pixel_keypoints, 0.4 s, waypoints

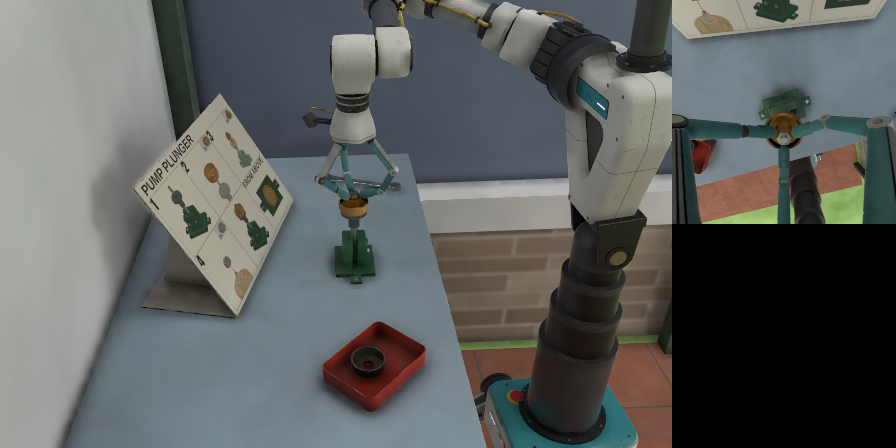R 34 -38 1264, 2 84 55, 73 -39 57, 24, tips 0 -18 168, 16 9 168, -16 9 168. Camera 1625, -3 -83 -55

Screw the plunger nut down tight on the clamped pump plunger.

R516387500510475502522465498t500505500i496497500m505497500
